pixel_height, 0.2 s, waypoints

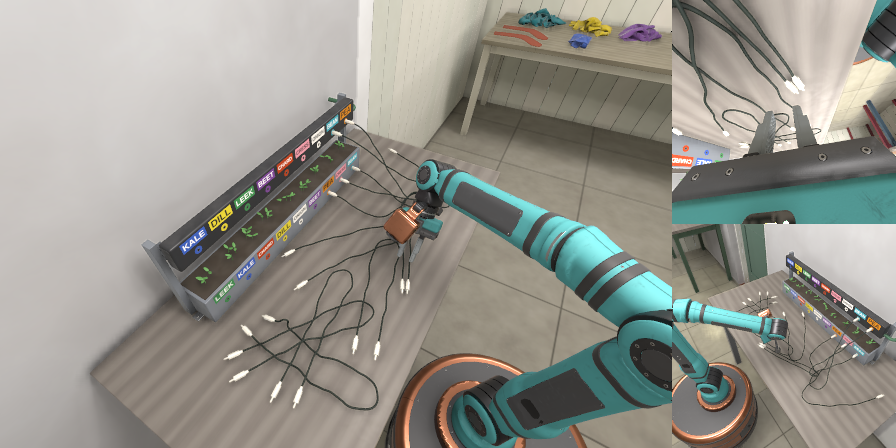R 180 741 590, -30 84 -45, 84 1 -55, 25. Camera 833, -1 72 69, 100 2 0

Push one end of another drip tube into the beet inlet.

R405266064499480500500
